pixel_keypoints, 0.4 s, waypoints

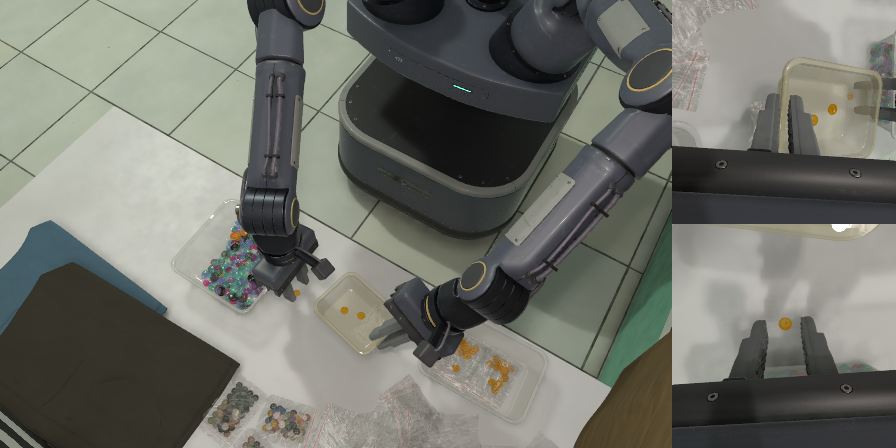R -69 108 1028, 11 56 82, -55 72 -42, 28. L 70 175 916, -59 40 70, -63 -77 -9, 7. Camera 968, -1 -51 -86

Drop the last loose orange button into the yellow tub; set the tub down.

R448544516465588510456607518 L599632500540660500548675499
